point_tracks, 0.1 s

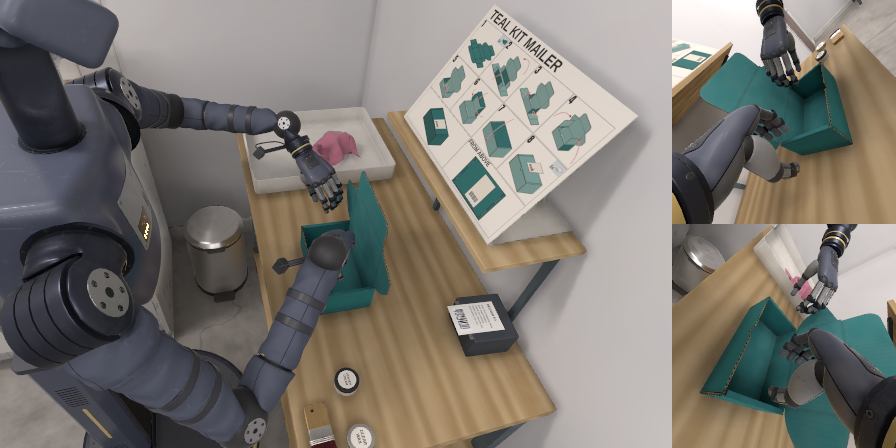R 6 95 1005, 24 59 77, -12 -77 63, 50, tips 15 14 124, 21 79 125, 4 79 125, -12 79 121, -27 82 109. L -39 -57 1140, 23 76 61, -53 -42 73, 52, tips 15 -13 125, 21 -80 125, 4 -80 126, -13 -81 121, -27 -83 109. Base. Camera 920, 9 -68 -73
0: (324.0, 234.3, 0.912)
1: (339.2, 275.9, 0.983)
2: (335.6, 251.2, 1.027)
3: (0.015, 0.014, 0.124)
4: (0.021, 0.079, 0.125)
5: (0.004, 0.079, 0.125)
6: (-0.012, 0.079, 0.121)
7: (-0.027, 0.082, 0.109)
10: (308.3, 163.9, 1.067)
11: (313.6, 196.6, 1.167)
12: (327.3, 207.0, 1.114)
13: (0.015, -0.013, 0.125)
14: (0.021, -0.080, 0.125)
15: (0.004, -0.080, 0.126)
16: (-0.013, -0.081, 0.121)
17: (-0.027, -0.083, 0.109)
base: (0.000, 0.000, 0.000)

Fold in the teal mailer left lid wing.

0: (328.1, 226.6, 0.938)
1: (335.7, 270.1, 1.006)
2: (334.5, 246.5, 1.052)
3: (0.015, 0.013, 0.124)
7: (-0.028, 0.082, 0.109)
10: (311.9, 151.0, 1.090)
11: (310.6, 190.1, 1.173)
12: (328.0, 196.2, 1.124)
16: (-0.013, -0.080, 0.121)
17: (-0.028, -0.082, 0.109)
